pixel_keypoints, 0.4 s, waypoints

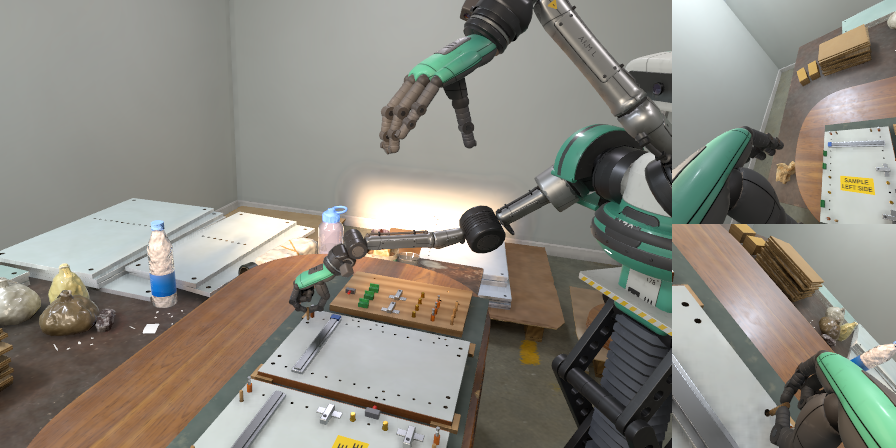R -75 227 1297, -9 94 34, -100 -9 -2, 0, tips 18 35 106, 19 54 108, 7 45 64, -10 42 57, -22 42 52. L 125 -111 674, -2 94 33, 97 -6 23, 96, tips 15 12 123, 21 -106 124, 4 -106 125, -13 -107 122, -28 -104 102. Base. Camera 884, 2 -94 -33

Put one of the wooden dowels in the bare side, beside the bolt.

R473569499474633499466632499t501503499i501496498r500500501l500500500 L600232500
